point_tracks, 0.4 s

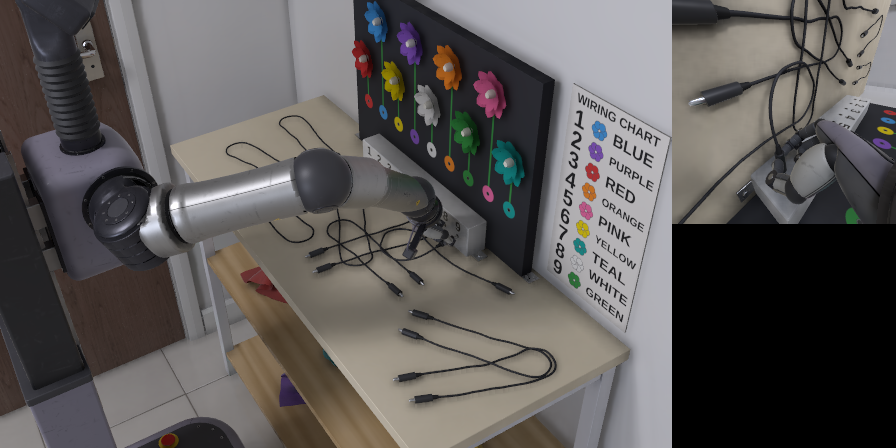R 213 36 1538, 73 50 46, -44 -18 88, 2, tips 15 28 90, 15 48 92, 5 37 53, -9 36 46. Base. Camera 1013, -6 -79 -62
0: (403.2, 209.4, 1.482)
1: (449.9, 242.9, 1.528)
2: (443.4, 240.5, 1.548)
3: (0.015, 0.028, 0.090)
4: (0.015, 0.048, 0.092)
5: (0.005, 0.037, 0.053)
6: (-0.009, 0.036, 0.046)
base: (0.000, 0.000, 0.000)

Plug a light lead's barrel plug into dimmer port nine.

0: (405.2, 208.3, 1.483)
1: (451.4, 241.6, 1.530)
2: (445.5, 239.5, 1.548)
3: (0.016, 0.033, 0.088)
4: (0.016, 0.043, 0.090)
6: (-0.009, 0.036, 0.047)
